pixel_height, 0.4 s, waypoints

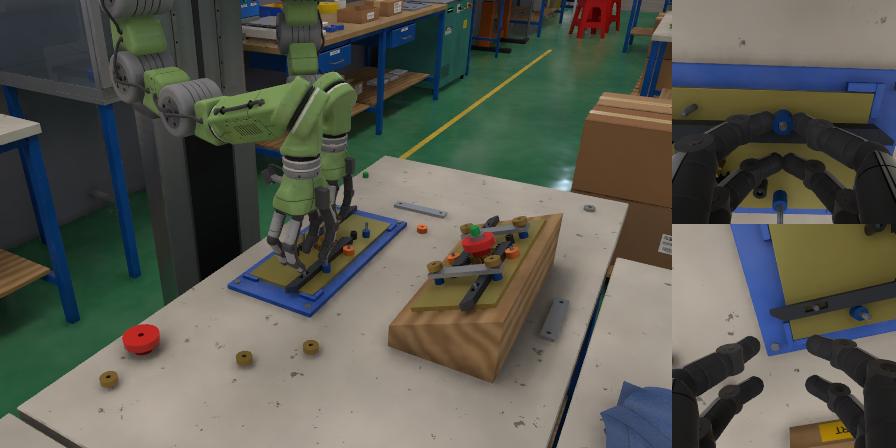R -52 498 864, 0 100 0, 66 0 75, 35, tips 19 -26 146, 18 25 146, -18 25 146, -18 -26 146. L -6 550 1128, 0 100 0, 50 0 87, 11, tips 18 12 146, 18 -15 146, -18 -7 145, -18 6 145. Base. Camera 598, 0 45 89, 100 0 0

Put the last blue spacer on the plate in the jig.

R303254100500500500499t500500500i500500500m500500500r500501500 L331217039500500500489t500494498i499507497m500502499r500498499 B500500500
